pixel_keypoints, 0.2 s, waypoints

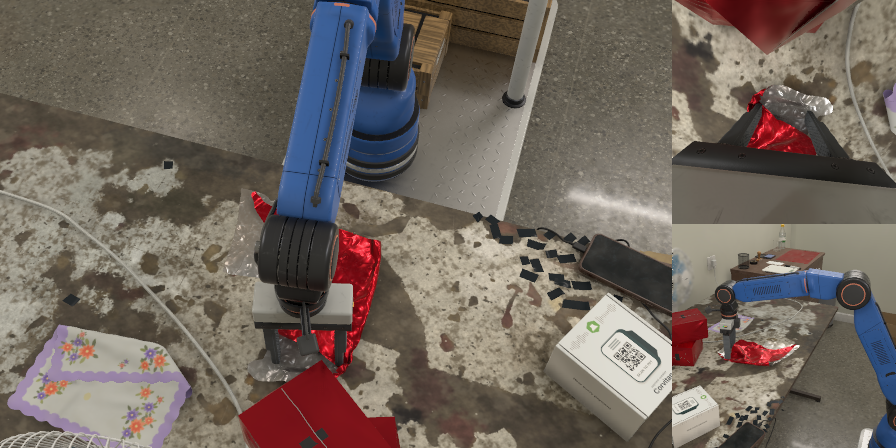R -42 190 1270, 1 57 82, -100 -2 3, 81. Camera 1914, 0 -56 -83

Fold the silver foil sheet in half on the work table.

R466630495504690495439689496
